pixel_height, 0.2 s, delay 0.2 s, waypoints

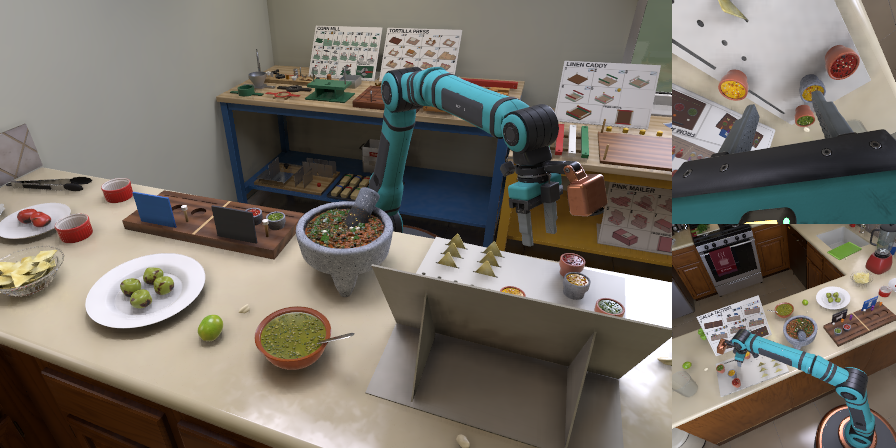R 402 585 853, 16 95 -25, 83 0 55, 66. Base. Camera 738, -3 54 84, 100 5 0

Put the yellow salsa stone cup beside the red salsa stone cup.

R579262099500499499500 B500500500
